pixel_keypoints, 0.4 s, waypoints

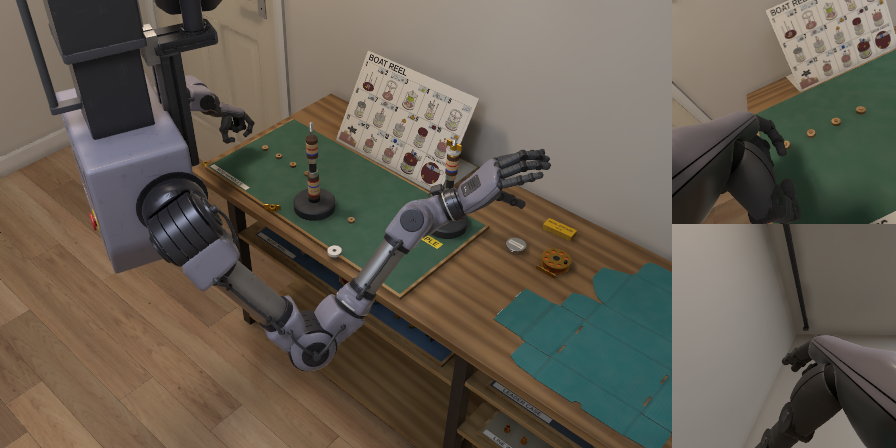R 372 -83 1416, 98 8 17, 17 -74 -65, 96, tips 15 -12 123, 26 105 124, 5 106 125, -16 106 122, -40 102 103. L -294 -256 2244, 17 86 49, -68 46 -58, 17, tips 16 -24 108, 23 -69 109, 5 -43 74, -11 -40 66, -27 -37 60. Base. Camera 1369, -1 -75 -66

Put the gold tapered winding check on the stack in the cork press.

R631427500680469500701399500i500500500r500500500 L393319500396378499407370501t500500500i500500500m500500500r500501500l500500500 B425515472
